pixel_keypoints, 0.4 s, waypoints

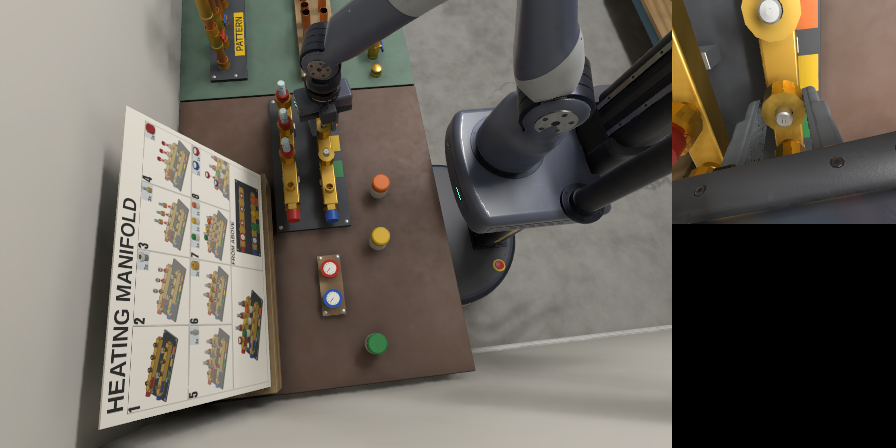R -29 -220 824, -2 32 95, 96 -27 12, 34. Base. Camera 801, 3 -31 -95

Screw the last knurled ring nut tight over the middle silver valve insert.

R486303503478348511494363494 B500500500
